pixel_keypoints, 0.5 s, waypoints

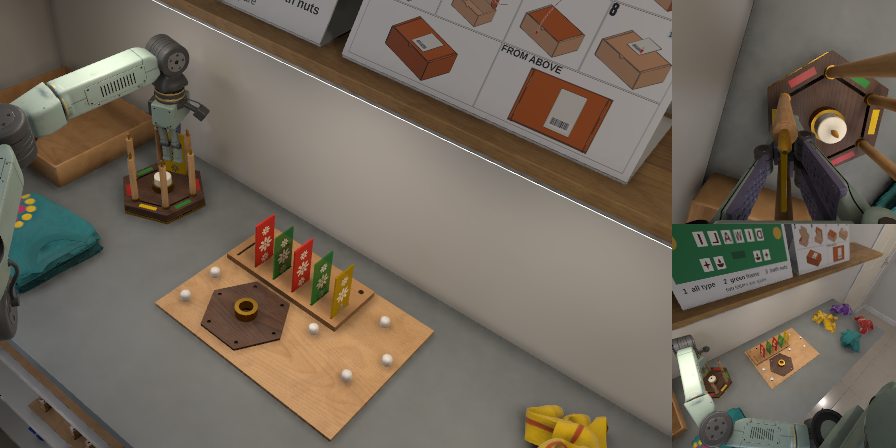R -368 -162 1574, -9 75 66, -26 62 -74, 6. Base. Camera 1025, 9 -75 -66

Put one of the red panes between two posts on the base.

R334289473340354476333366473 B500500500
